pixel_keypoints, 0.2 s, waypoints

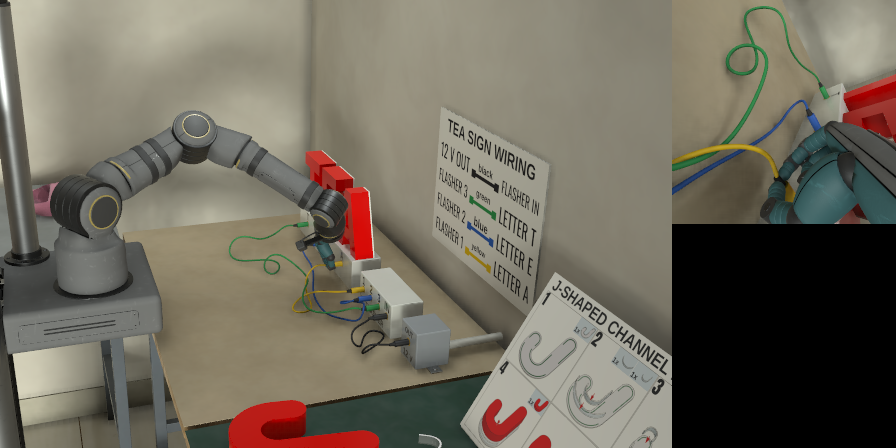R -14 98 1917, 23 87 43, -30 -36 88, 0, tips 15 28 90, 16 45 91, 6 38 55. Base. Camera 839, 2 -93 -37

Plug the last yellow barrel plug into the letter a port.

R479493500493566498489558502t499495500i499511501m500499506 B500500500
